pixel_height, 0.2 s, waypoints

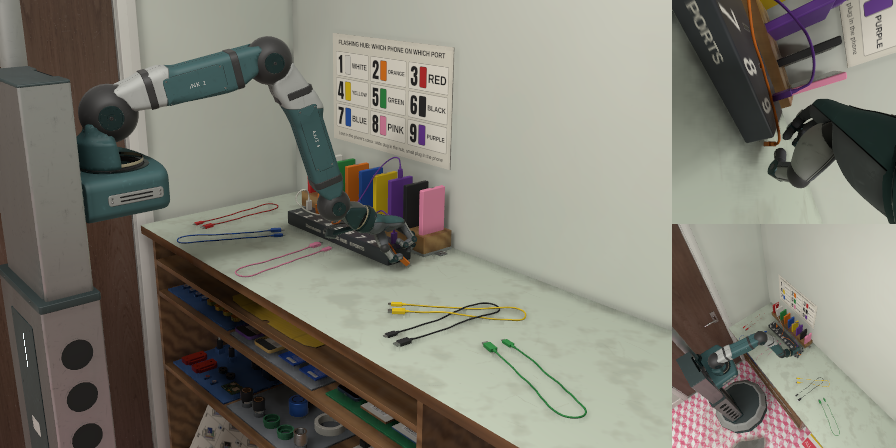R 161 702 1847, 51 84 -15, 66 -27 70, 9, tips 18 30 106, 18 64 108, 6 44 74. Base. Camera 732, 0 32 95, 100 1 0

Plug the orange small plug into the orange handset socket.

R405259021500499500499t500500500i500500500m500500500 B500500500
